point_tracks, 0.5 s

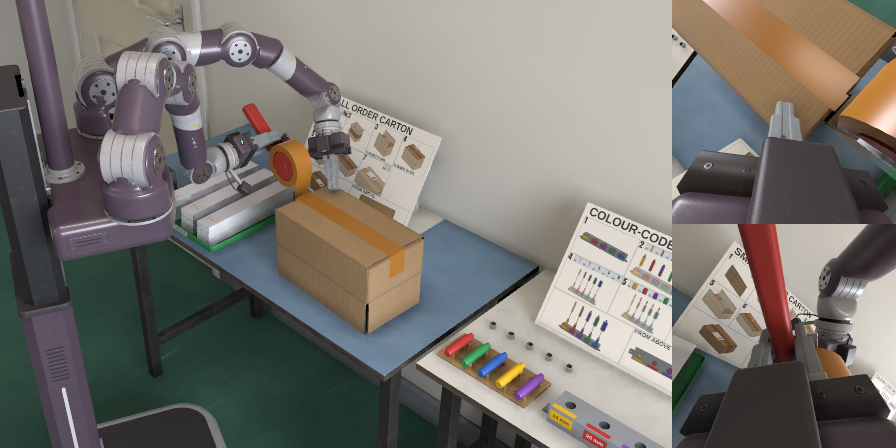R -160 -209 2136, 75 -34 56, 40 -42 -81, 26. L -7 -96 2096, 9 99 -13, -92 13 36, 0. Base. Camera 2014, 0 -84 -54
0: (231.1, 153.4, 2.069)
1: (267.5, 143.7, 2.154)
2: (273.9, 134.3, 2.117)
10: (327.6, 136.1, 2.111)
11: (328.3, 184.5, 2.099)
12: (335.8, 183.2, 2.092)
base: (0.000, 0.000, 0.000)

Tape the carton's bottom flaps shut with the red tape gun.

0: (235.3, 150.5, 2.048)
1: (273.6, 137.6, 2.123)
2: (276.8, 134.2, 2.107)
10: (327.0, 138.9, 2.114)
11: (327.3, 187.3, 2.103)
12: (335.0, 186.2, 2.095)
